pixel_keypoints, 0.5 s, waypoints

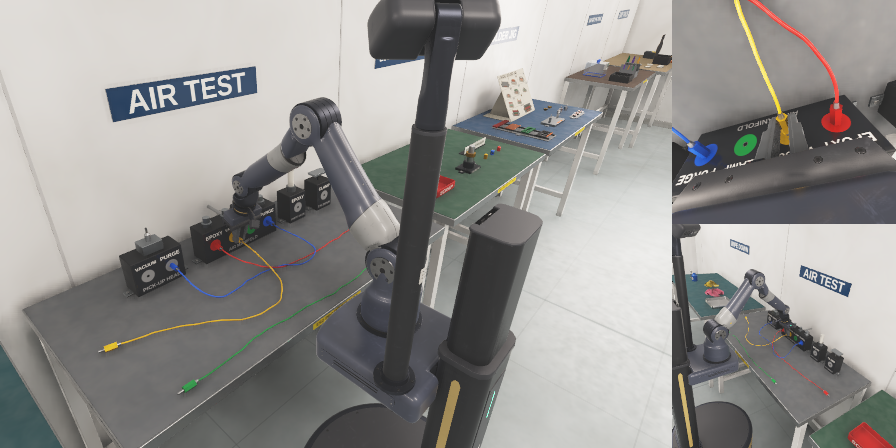R -308 42 1375, -26 72 65, -66 36 -66, 14. Base. Camera 800, 3 -86 -50

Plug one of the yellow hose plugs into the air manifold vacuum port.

R404474506401512504396515511 B500500500
